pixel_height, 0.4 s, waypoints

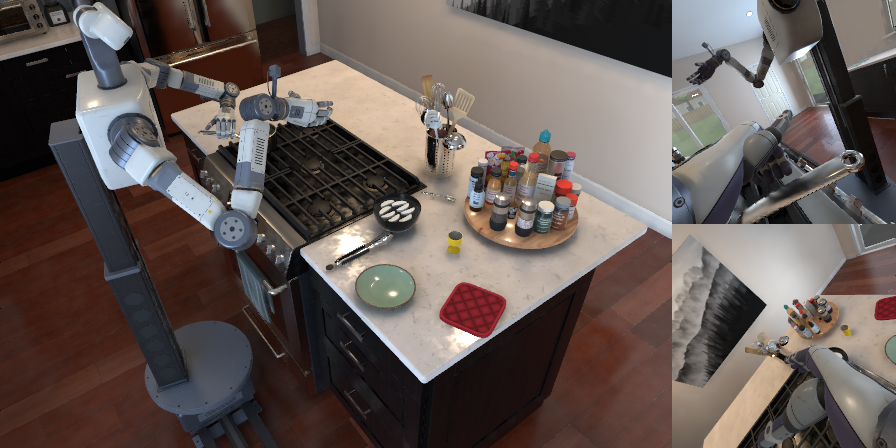R -117 693 1401, 12 26 96, 94 29 -19, 96, tips 15 -12 123, 21 106 124, 4 106 125, -13 107 122, -28 104 102. L -539 1075 1862, -16 84 -52, -18 49 85, 0, tips 65 -96 79, 20 -37 109, 5 -40 110, -10 -39 106, -31 -47 104. Base. Camera 1192, -4 64 77, 100 6 0

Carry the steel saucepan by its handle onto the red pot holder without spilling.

R309099499 L220144075501500500500i500500501m500500500r500500501l500501500 B500500500
